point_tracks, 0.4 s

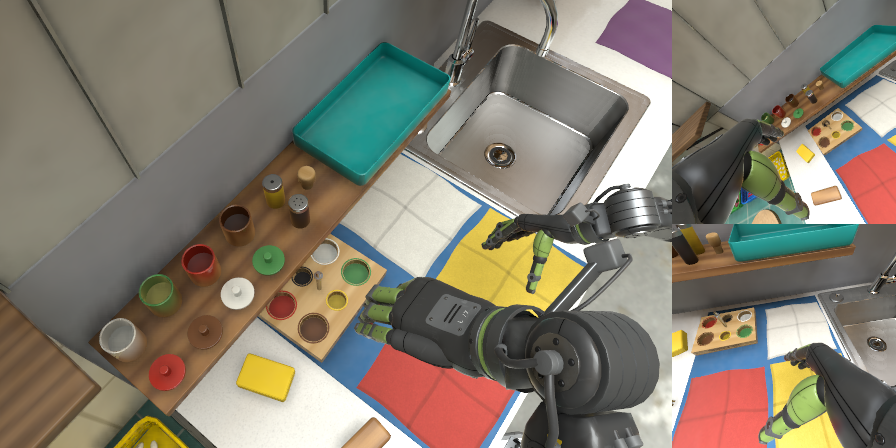R 314 73 934, -40 79 46, -43 -61 67, 96, tips 15 -12 123, 21 106 124, 4 106 125, -13 107 122, -28 104 102. L 98 119 558, 0 48 88, 79 54 -30, 96, tips 15 12 123, 21 -106 124, 4 -106 125, -13 -107 122, -28 -104 102. Base. Camera 1038, 0 -48 -88
0: (547.5, 210.1, 0.879)
1: (530.3, 285.4, 0.895)
2: (488.3, 243.1, 0.973)
3: (0.015, -0.012, 0.123)
4: (0.021, 0.106, 0.124)
5: (0.004, 0.106, 0.125)
6: (-0.013, 0.107, 0.122)
7: (-0.028, 0.104, 0.102)
10: (447.0, 293.4, 0.452)
11: (472.4, 367.0, 0.540)
12: (382.0, 302.2, 0.575)
13: (0.015, 0.012, 0.123)
14: (0.021, -0.106, 0.124)
15: (0.004, -0.106, 0.125)
16: (-0.013, -0.107, 0.122)
17: (-0.028, -0.104, 0.102)
base: (0.000, 0.000, 0.000)

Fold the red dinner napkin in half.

0: (521.1, 247.4, 0.869)
1: (517.2, 315.6, 0.918)
2: (469.1, 272.4, 0.976)
10: (446.9, 293.6, 0.452)
11: (472.4, 367.0, 0.540)
12: (382.0, 302.3, 0.575)
